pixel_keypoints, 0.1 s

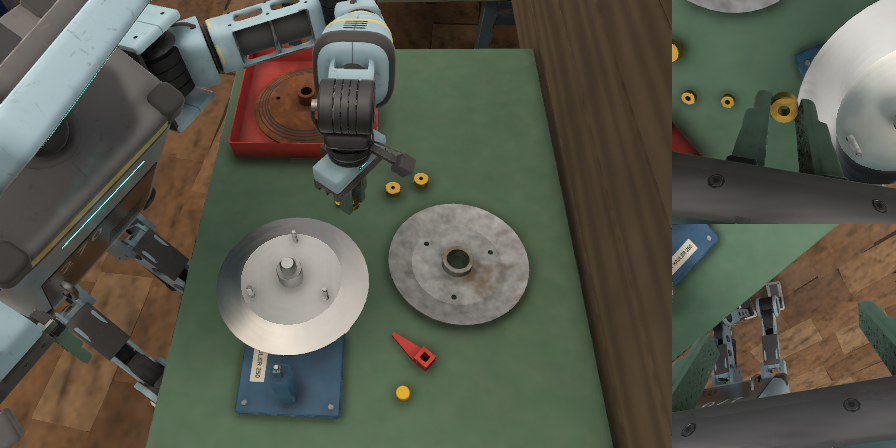R -298 179 535, 6 55 83, -49 74 -45, 110. L 26 -38 868, 6 54 84, -65 66 -38, 21. Base. Camera 882, -6 -55 -84

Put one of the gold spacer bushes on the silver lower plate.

R132707499247684499151855499 L499433452499511462507499452 B500500500
